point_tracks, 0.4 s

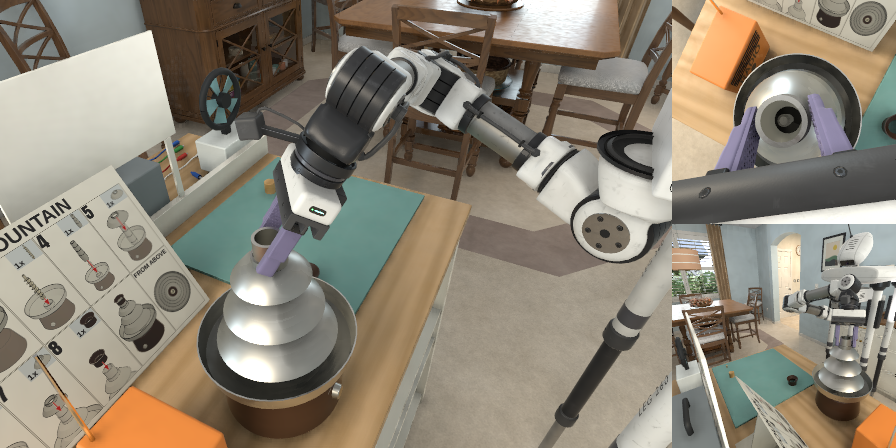R -85 32 542, -51 74 44, -20 -60 77, 45. Base. Camera 654, 0 -79 -62
0: (314.1, 171.3, 0.490)
1: (267.6, 267.6, 0.517)
2: (263.1, 232.7, 0.568)
base: (0.000, 0.000, 0.000)

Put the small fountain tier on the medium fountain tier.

0: (314.3, 174.8, 0.493)
1: (269.2, 279.1, 0.509)
2: (262.6, 228.5, 0.582)
